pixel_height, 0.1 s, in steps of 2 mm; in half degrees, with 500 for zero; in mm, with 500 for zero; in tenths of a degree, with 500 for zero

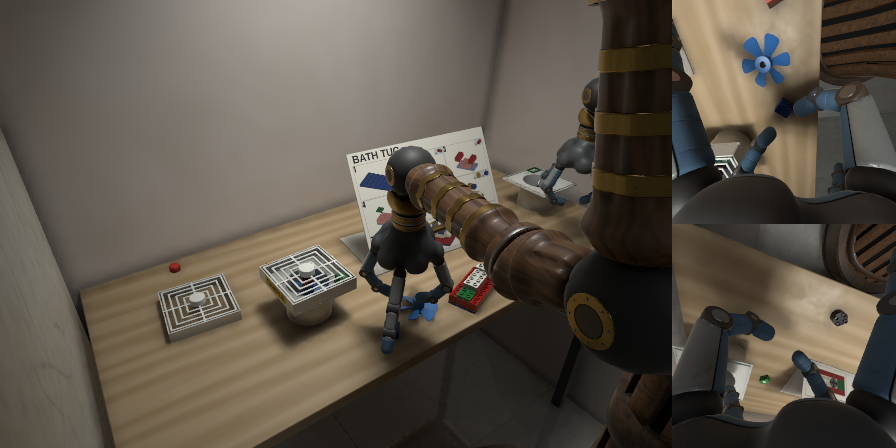R 602 562 1026, 0 100 0, -99 0 -10, 41, tips 0 -30 163, 146 0 158, 0 30 163, -143 0 160. L 125 583 689, 3 100 6, 94 -1 -33, 41, tips 0 31 163, 146 0 157, 0 -30 162, -146 0 157. Base. Camera 1432, -1 51 86, 100 2 0

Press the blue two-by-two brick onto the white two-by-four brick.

R570203435500500500501t500500500i499500500m500500500r496500496 L394304417493481503501t500500500i500500500m500500500r501500501 B500500500
